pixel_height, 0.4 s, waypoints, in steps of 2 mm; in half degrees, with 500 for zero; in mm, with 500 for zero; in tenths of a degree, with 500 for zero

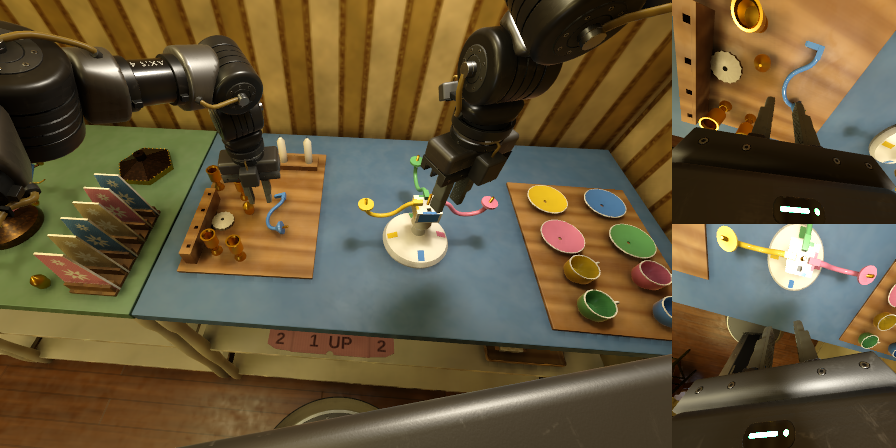R 174 367 320, 0 100 0, 90 0 44, 28. L -168 519 459, 0 100 0, 99 0 11, 26. Base. Camera 1378, 0 80 60, 100 0 0

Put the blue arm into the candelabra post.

R447199506 L266217392 B500500500
